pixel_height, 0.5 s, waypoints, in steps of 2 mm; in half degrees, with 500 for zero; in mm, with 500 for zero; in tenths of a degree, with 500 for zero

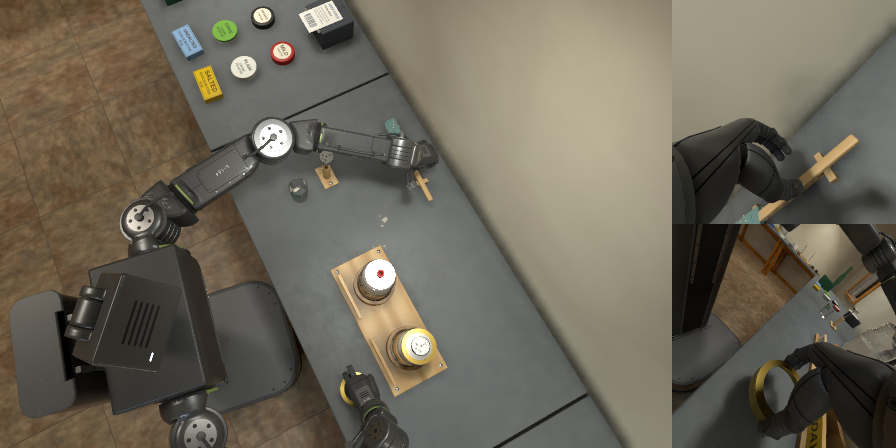R 51 1157 -75, 1 100 -1, -42 1 91, 69, tips 13 0 104, 20 82 105, 5 82 105, -8 34 50, -18 33 45. L 235 1134 499, -3 100 7, -90 0 -43, 32, tips 12 -17 105, 20 -61 105, 5 -61 105, -8 -34 55, -18 -33 50. Base. Camera 2009, 0 96 28, 100 0 0

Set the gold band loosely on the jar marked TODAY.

R369356489500527500486t501523499i499488501m500489500r500501497l500500499 L420166438500500500499t500499500i500501500m500500500r500500499l500500500 B500500500
